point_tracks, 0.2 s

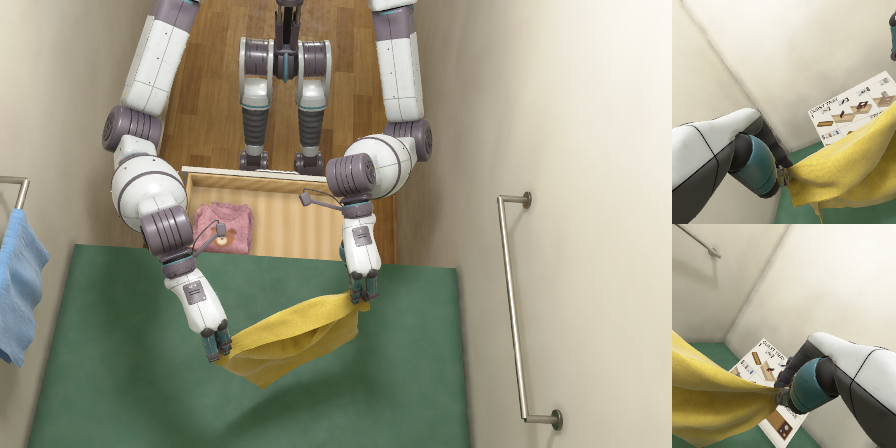R -231 240 1236, 8 77 63, 41 55 -72, 0, tips 22 49 154, 32 66 155, 6 63 153. L 45 148 1318, 1 79 61, -29 -59 76, 0, tips 18 -46 152, 28 -61 154, 6 -56 152. Base. Camera 2385, 11 -45 -88
0: (204.4, 303.3, 1.160)
1: (215.7, 342.0, 1.243)
2: (218.5, 349.1, 1.229)
3: (0.022, 0.049, 0.154)
4: (0.032, 0.066, 0.155)
5: (0.006, 0.063, 0.153)
10: (357.5, 250.0, 1.244)
11: (355.1, 290.6, 1.325)
12: (358.2, 297.0, 1.310)
13: (0.018, -0.046, 0.152)
14: (0.028, -0.061, 0.154)
15: (0.006, -0.056, 0.152)
base: (0.000, 0.000, 0.000)

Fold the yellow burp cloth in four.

0: (207.3, 311.0, 1.144)
1: (219.7, 350.2, 1.226)
2: (222.9, 357.2, 1.212)
3: (0.024, 0.076, 0.143)
4: (0.029, 0.047, 0.147)
5: (0.007, 0.056, 0.150)
10: (358.6, 250.9, 1.233)
11: (357.7, 292.2, 1.314)
12: (361.1, 298.5, 1.298)
13: (0.024, -0.066, 0.144)
14: (0.029, -0.043, 0.146)
15: (0.006, -0.052, 0.150)
